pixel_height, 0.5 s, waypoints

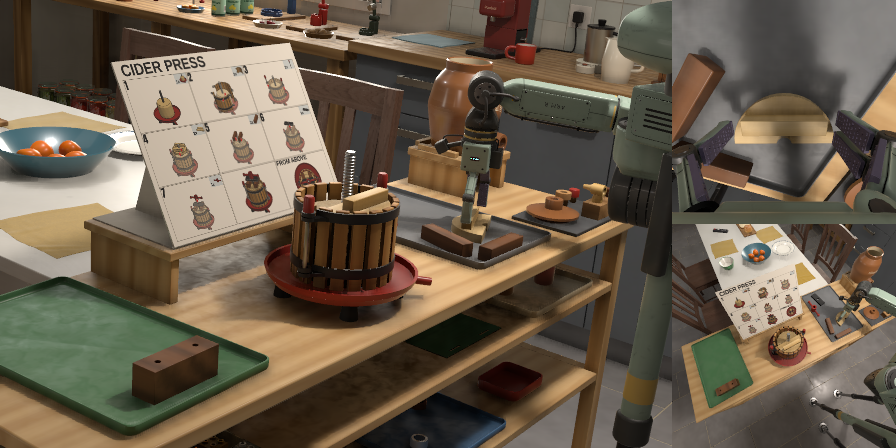R 314 616 2008, 0 100 0, 27 0 96, 117. Base. Camera 657, 2 31 95, 100 -8 0

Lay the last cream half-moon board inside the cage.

R470213039500500500446 B500500500
